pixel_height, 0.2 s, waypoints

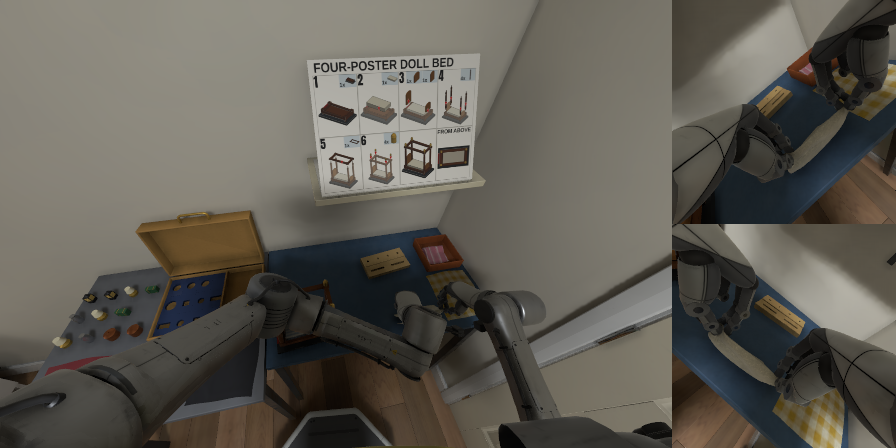R 354 712 323, -6 100 -3, -36 0 93, 0, tips 18 48 131, 26 61 134, 6 58 133, -11 46 60. L 222 713 298, 7 100 0, -1 0 -100, 0, tips 18 -47 132, 25 -60 135, 6 -57 134, -11 -47 60. Base. Head -4 45. Camera 784, 0 71 71, 100 0 0

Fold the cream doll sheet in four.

R446306084501500500500t500512494i498493497m500493497r500500500 L407314084500501500500t501485494i498510496m499506496r500501500 B500500500
